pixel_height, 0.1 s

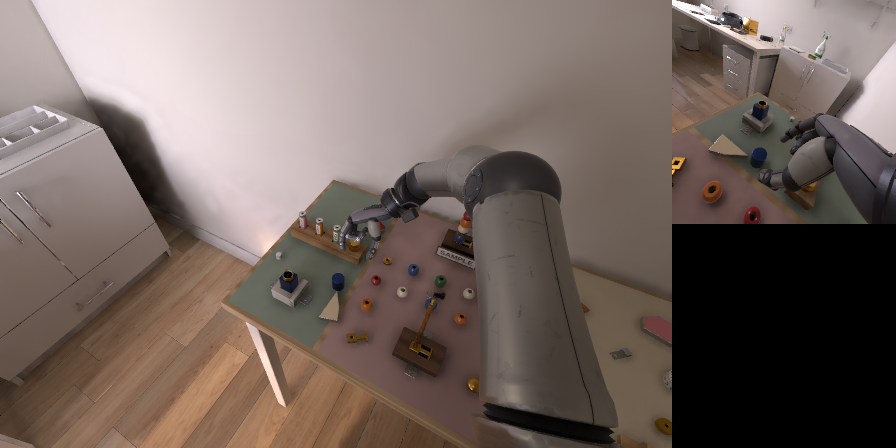R 43 545 452, -19 87 -45, -92 0 38, 30, tips 13 10 104, 13 69 105, 5 36 63, -8 34 56. Base. Head -22 46. Camera 654, 0 72 70, 100 0 0

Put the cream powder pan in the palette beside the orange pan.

R347260103502497499501t500500500i500500500m500500500r500500501 B500500500
